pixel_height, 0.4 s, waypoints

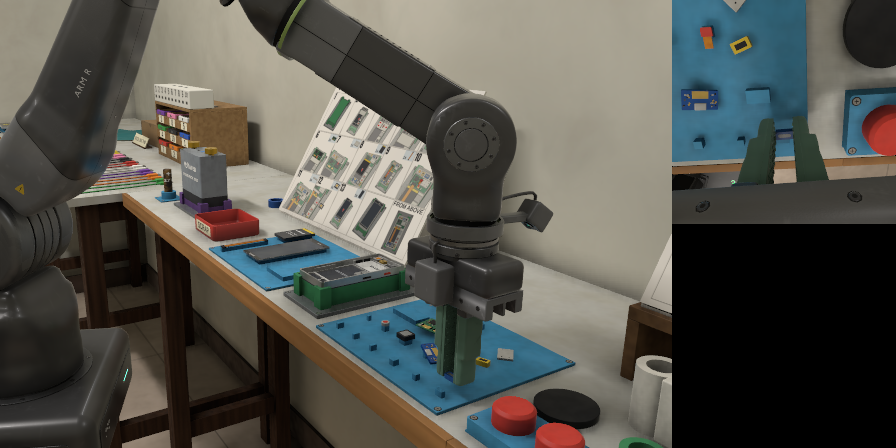R 118 305 580, 0 100 0, 54 0 -84, 13. Camera 333, 0 27 96, 100 0 0

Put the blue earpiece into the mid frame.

R452377013500503500497
